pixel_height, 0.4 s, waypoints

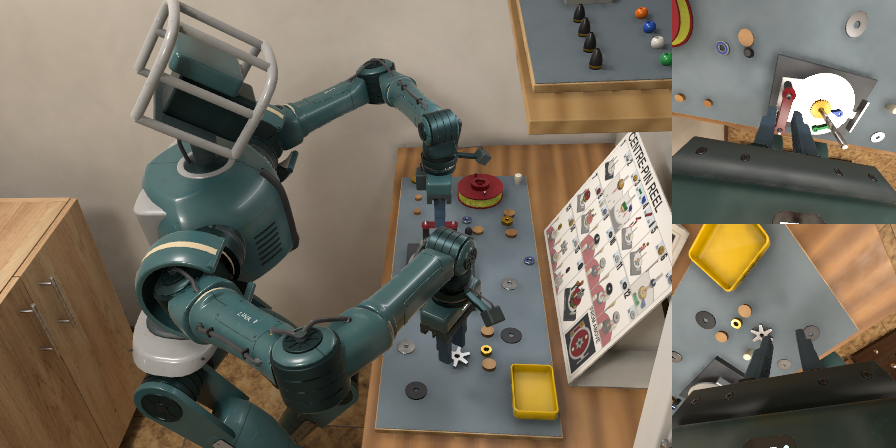R 97 872 783, 0 100 0, -61 0 -79, 33. L 118 862 1123, -1 100 -1, -13 -1 -99, 22. Base. Camera 976, -7 60 79, 99 11 0

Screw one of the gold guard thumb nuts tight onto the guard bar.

R451347104 L457202132500465500517 B500500500
